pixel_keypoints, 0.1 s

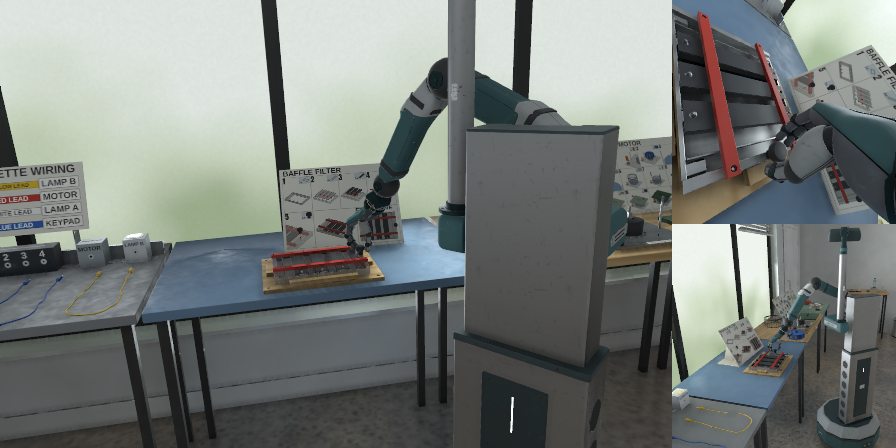R 76 69 1587, 12 94 33, -72 -15 68, 38, tips 15 20 125, 24 73 125, 6 73 125. Base. Camera 573, -6 -96 -27

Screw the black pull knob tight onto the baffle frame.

R517479494532534499514529500t500500500i500500500m500500500
